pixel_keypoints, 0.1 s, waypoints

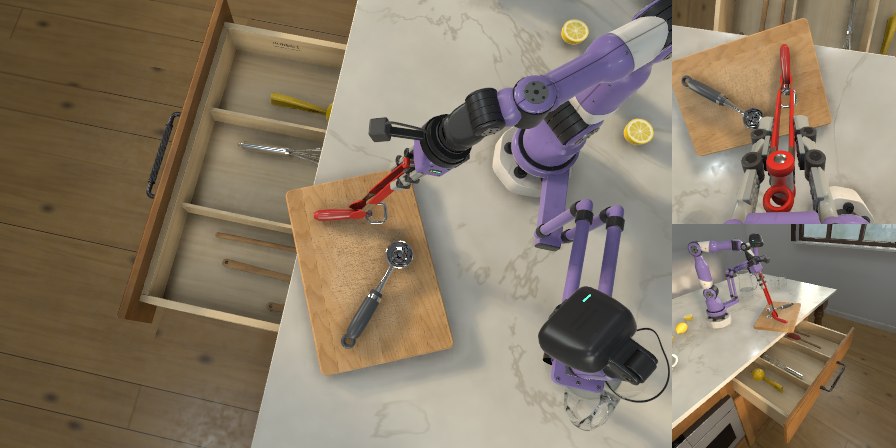R 97 -75 793, -37 27 89, 1 -96 29, 18. Camera 1161, -1 -24 -97

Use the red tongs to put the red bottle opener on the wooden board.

R586381502551441508551414504
